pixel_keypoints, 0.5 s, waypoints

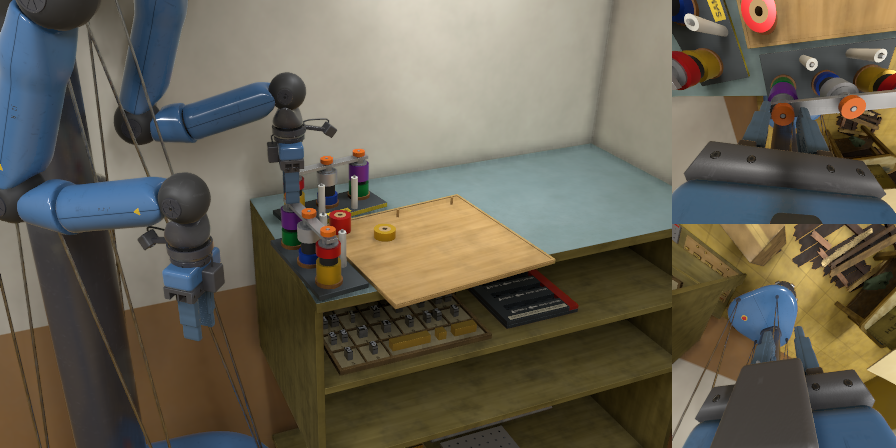R -218 161 1196, 1 89 46, -36 43 -83, 30. L -95 -66 1602, 1 89 45, 16 45 -88, 38. Base. Camera 808, -1 -89 -46

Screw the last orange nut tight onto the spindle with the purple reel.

R356552500 L453374500463459504446446497 B500500500
